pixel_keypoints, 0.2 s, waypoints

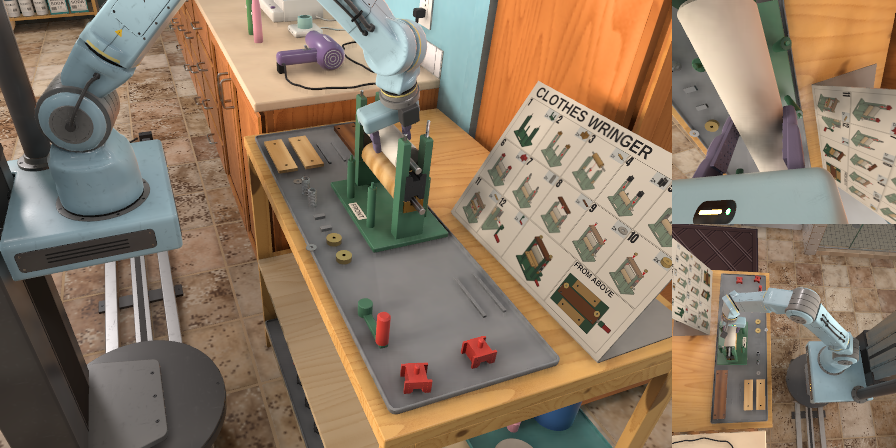R 127 -167 1028, 17 60 78, 91 -39 10, 49. Base. Camera 644, 1 -81 -58

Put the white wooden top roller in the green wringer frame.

R561298506552382506581364505 B500500500
